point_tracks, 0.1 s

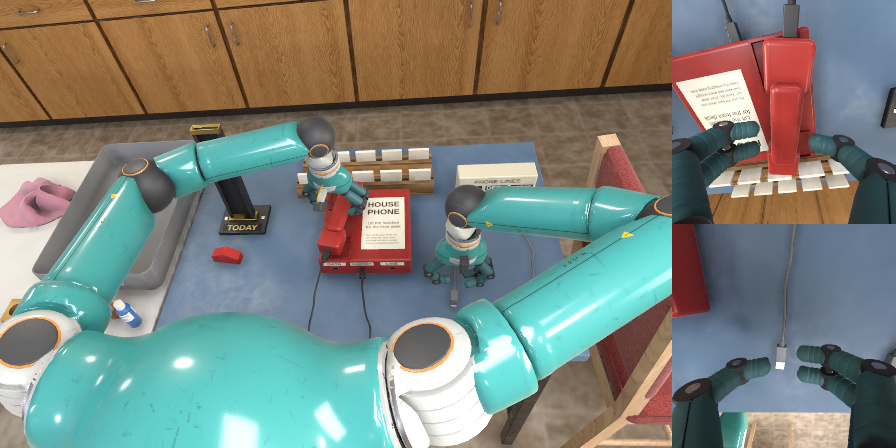R 244 117 955, 13 62 77, 99 -5 -12, 25, tips 0 -22 129, 12 20 131, -12 20 131. L 6 -37 1024, 18 49 85, -94 -17 30, 47, tips 0 33 130, 12 -31 131, -12 -31 131. Base. Camera 880, -13 -63 -76
0: (460.5, 246.1, 0.862)
1: (444.5, 281.1, 0.957)
2: (467.1, 280.3, 0.952)
3: (0.000, -0.022, 0.129)
4: (0.012, 0.020, 0.131)
5: (-0.012, 0.020, 0.131)
10: (327.1, 174.0, 0.922)
11: (323.5, 203.7, 1.034)
12: (352.6, 208.5, 1.015)
13: (0.000, 0.033, 0.130)
14: (0.012, -0.031, 0.131)
15: (-0.012, -0.031, 0.131)
base: (0.000, 0.000, 0.000)

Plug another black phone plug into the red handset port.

0: (460.5, 246.1, 0.862)
1: (444.4, 281.1, 0.957)
2: (467.1, 280.3, 0.952)
10: (327.3, 174.7, 0.924)
11: (323.6, 204.3, 1.036)
12: (352.7, 209.1, 1.016)
14: (0.012, -0.032, 0.131)
15: (-0.012, -0.031, 0.130)
